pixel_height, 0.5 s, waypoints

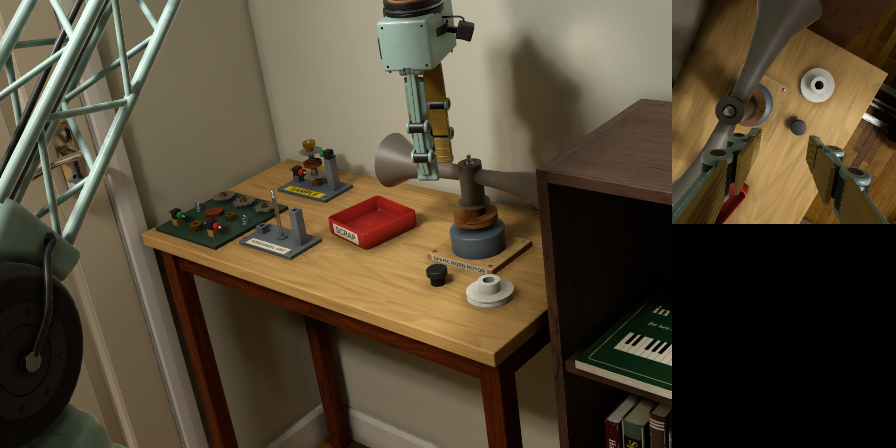R 63 578 1450, 0 100 1, -41 1 -91, 60. Camera 794, -7 42 91, 99 17 0

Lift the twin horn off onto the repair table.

R465142209500529501500
